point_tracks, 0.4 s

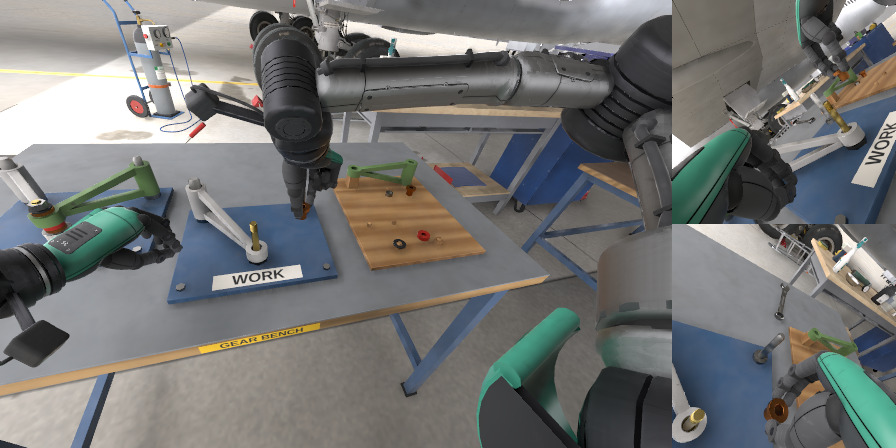R -57 -34 427, -10 76 64, 17 -62 77, 22, tips 16 27 124, 24 63 126, 7 63 126, -10 42 58, -22 41 52. L -266 39 403, 14 28 95, -38 90 -21, 0, tips 15 -41 123, 21 -51 125, 4 -50 125, -12 -51 122, -27 -53 110. Base. Head -31 30. Camera 371, 11 -76 -64
0: (303.3, 132.8, 0.351)
1: (298.2, 210.1, 0.411)
2: (304.9, 196.3, 0.443)
3: (0.016, 0.027, 0.124)
4: (0.024, 0.063, 0.126)
5: (0.007, 0.063, 0.126)
6: (-0.010, 0.042, 0.058)
7: (-0.022, 0.041, 0.052)
10: (88.8, 228.2, 0.289)
11: (165.5, 253.3, 0.401)
12: (171.9, 241.8, 0.405)
13: (0.015, -0.041, 0.123)
14: (0.021, -0.051, 0.125)
15: (0.004, -0.050, 0.125)
16: (-0.012, -0.051, 0.122)
17: (-0.027, -0.053, 0.110)
base: (0.000, 0.000, 0.000)
head: (-0.543, 0.517)

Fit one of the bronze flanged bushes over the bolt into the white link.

0: (243.9, 124.9, 0.320)
1: (249.4, 206.9, 0.386)
2: (256.4, 197.2, 0.407)
3: (0.016, 0.035, 0.122)
4: (0.023, 0.059, 0.125)
5: (0.007, 0.059, 0.124)
6: (-0.011, 0.043, 0.058)
7: (-0.021, 0.041, 0.052)
10: (88.6, 228.1, 0.289)
11: (165.4, 253.2, 0.401)
12: (171.9, 241.7, 0.405)
13: (0.015, -0.044, 0.123)
14: (0.021, -0.049, 0.125)
15: (0.004, -0.050, 0.124)
